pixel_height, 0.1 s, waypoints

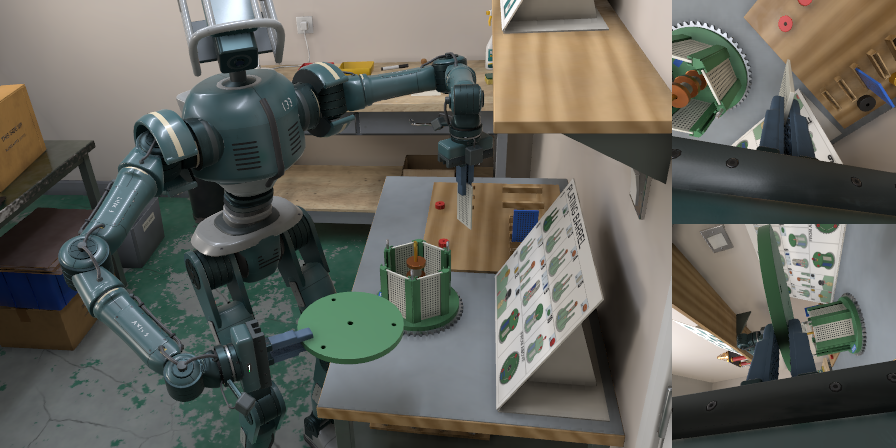R -113 720 858, 93 2 38, -2 100 0, 12. L 231 680 1290, 0 100 1, 93 0 37, 3. Base. Camera 905, -4 50 86, 100 8 0

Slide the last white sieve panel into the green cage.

R305337186500500499489 L459190239499518500497 B500500500
